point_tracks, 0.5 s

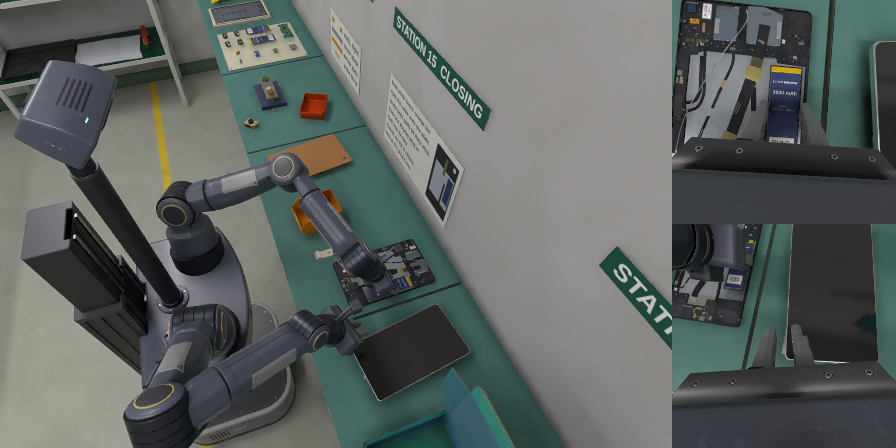R 60 264 1040, 53 19 83, 55 66 -51, 18. L 165 176 1215, 49 39 78, 34 75 -58, 38. Base. Camera 1897, -1 -61 -80
0: (333.4, 329.0, 0.941)
1: (354.4, 322.3, 1.050)
2: (363.2, 334.2, 1.030)
10: (374.4, 270.9, 1.120)
11: (395.3, 291.3, 1.198)
12: (387.2, 275.0, 1.231)
base: (0.000, 0.000, 0.000)

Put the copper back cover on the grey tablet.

0: (333.4, 329.1, 0.941)
1: (354.5, 322.3, 1.050)
2: (363.3, 334.3, 1.030)
10: (374.8, 269.1, 1.113)
11: (396.3, 290.7, 1.189)
12: (387.2, 272.5, 1.226)
